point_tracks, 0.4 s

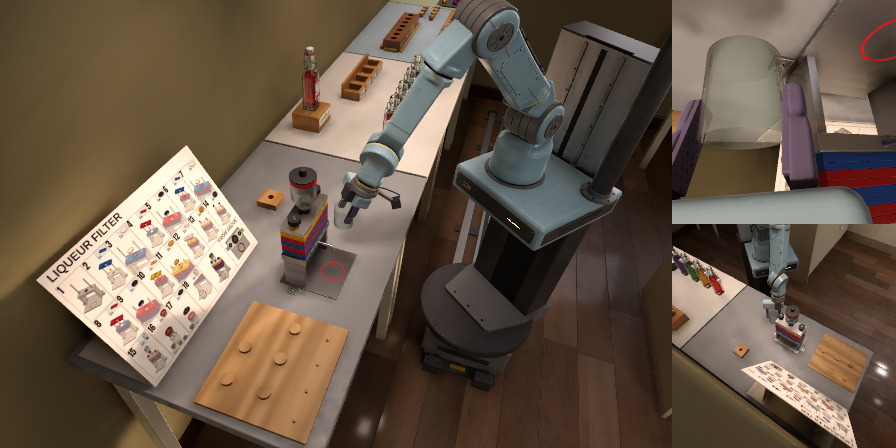R 30 -15 1114, -38 73 58, 24 68 -70, 51. Base. Camera 1689, 1 -72 -69
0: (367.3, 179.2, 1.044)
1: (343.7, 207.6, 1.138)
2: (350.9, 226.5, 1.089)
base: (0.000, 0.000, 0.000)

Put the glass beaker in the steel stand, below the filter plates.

0: (382.1, 206.1, 0.973)
1: (356.2, 233.5, 1.068)
2: (362.8, 254.5, 1.020)
